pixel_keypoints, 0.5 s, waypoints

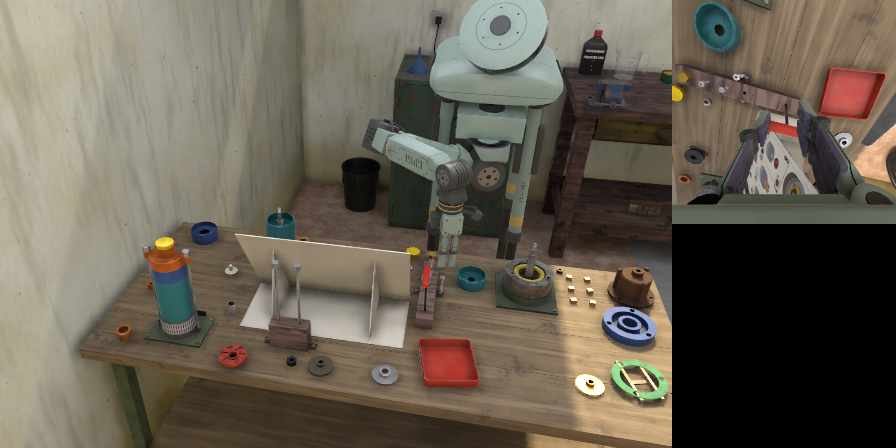R 293 85 1593, 1 85 53, 7 53 -84, 34. Base. Camera 1142, 0 -85 -53

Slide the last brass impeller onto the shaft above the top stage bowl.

R677556455666602457674621457 B500500500
